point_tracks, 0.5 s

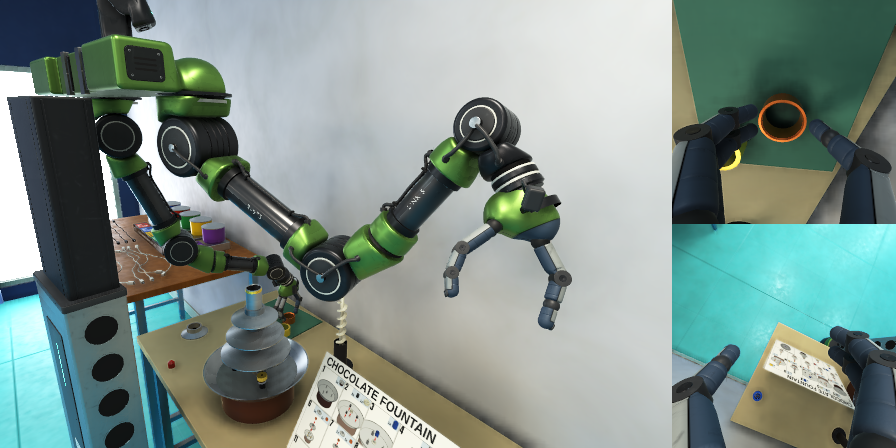R 203 95 466, -33 93 -17, -93 -28 25, 97, tips 0 -58 146, 12 56 147, -12 56 147. L -190 362 1508, -2 96 28, 65 -20 73, 55, tips 0 36 145, 12 -36 146, -12 -36 146. Base. Camera 810, 2 -96 -28
0: (521.0, 210.5, 0.486)
1: (547.1, 315.3, 0.452)
2: (450.5, 283.9, 0.481)
3: (0.000, -0.058, 0.146)
4: (0.012, 0.056, 0.147)
5: (-0.012, 0.056, 0.147)
10: (287.7, 285.3, 1.475)
11: (294.9, 309.0, 1.535)
12: (281.1, 315.9, 1.481)
13: (0.000, 0.036, 0.145)
14: (0.012, -0.036, 0.146)
15: (-0.012, -0.036, 0.146)
base: (0.000, 0.000, 0.000)

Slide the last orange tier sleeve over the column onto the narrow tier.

0: (521.0, 210.6, 0.486)
1: (547.2, 315.3, 0.452)
2: (450.5, 284.0, 0.481)
3: (0.000, -0.059, 0.146)
4: (0.012, 0.057, 0.147)
5: (-0.012, 0.057, 0.147)
10: (287.7, 287.7, 1.477)
11: (295.1, 311.1, 1.539)
12: (280.8, 318.4, 1.482)
13: (0.000, 0.038, 0.145)
14: (0.012, -0.036, 0.147)
15: (-0.012, -0.037, 0.147)
